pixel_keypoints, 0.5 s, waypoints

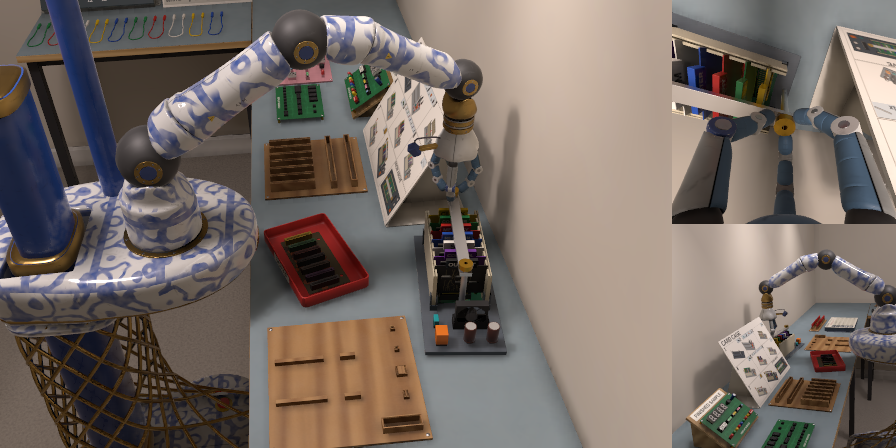R 242 -73 1453, 3 78 63, 25 -61 75, 27, tips 0 -21 146, 19 10 145, -18 13 145. Base. Camera 1003, -3 -78 -63

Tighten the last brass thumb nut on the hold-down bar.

R619373500625453502604439498t500499500i501501501m498499501 B500500500
